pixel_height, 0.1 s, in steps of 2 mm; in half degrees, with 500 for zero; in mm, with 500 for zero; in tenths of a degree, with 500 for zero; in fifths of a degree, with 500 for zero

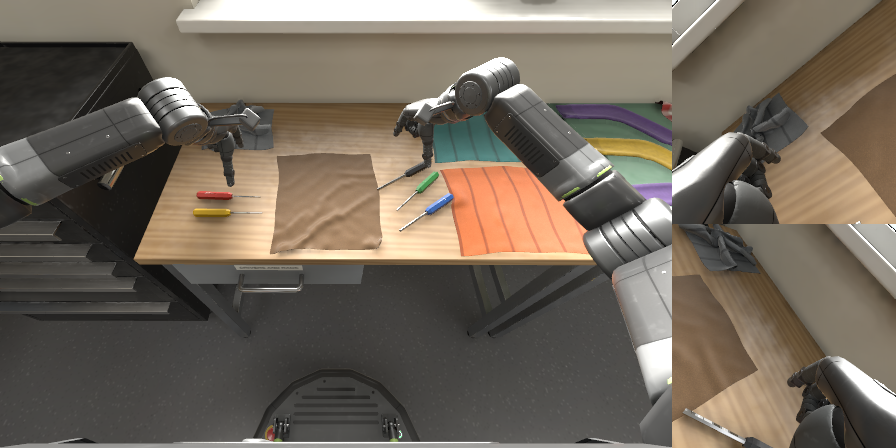R 172 463 526, -1 100 0, -49 0 87, 70, tips 15 -11 123, 15 104 124, 6 44 74, -10 40 67, -21 39 60. L -219 462 479, 0 100 0, 0 0 -100, 71, tips 15 12 123, 15 -104 124, 6 -43 75, -10 -40 66, -22 -39 60. Base. Head 0 52. Camera 1337, 0 83 56, 100 0 0

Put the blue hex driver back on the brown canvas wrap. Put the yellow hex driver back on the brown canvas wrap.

R412147437500499500481t500515500i500488501m500500500r500500500l500500501 L233161437500500500483t500488501i500514500m500500500r500500500l500500501 B500500500 E499500
